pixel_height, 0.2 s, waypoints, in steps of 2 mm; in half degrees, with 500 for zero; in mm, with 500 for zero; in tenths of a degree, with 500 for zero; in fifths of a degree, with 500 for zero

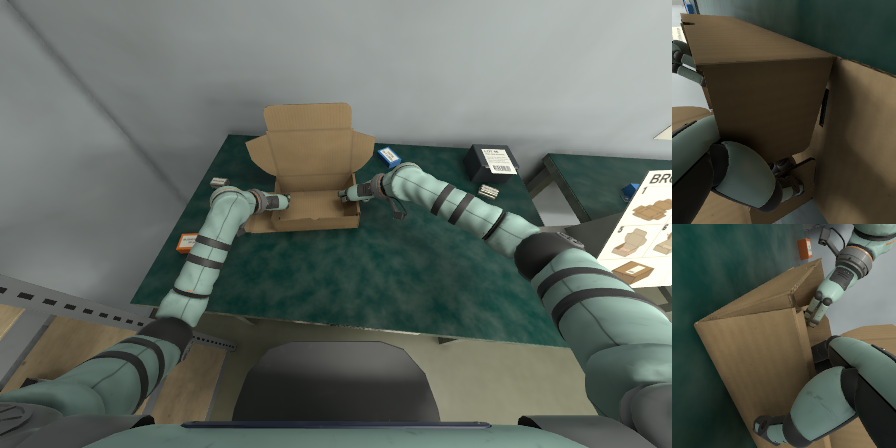R 50 528 441, -11 86 50, -99 -9 -7, 32, tips 13 18 105, 18 63 106, 3 61 105. L -176 537 445, -19 66 73, -98 -14 -13, 0, tips 11 -32 104, 17 -41 105, 3 -41 103. Base. Head 0 49. Camera 1345, 0 83 55, 100 0 0

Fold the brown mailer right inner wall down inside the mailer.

R353199403506501498498t500500500i500496500m500500500 L278200402499500500500t504470483i498521488m501506497 B500500500
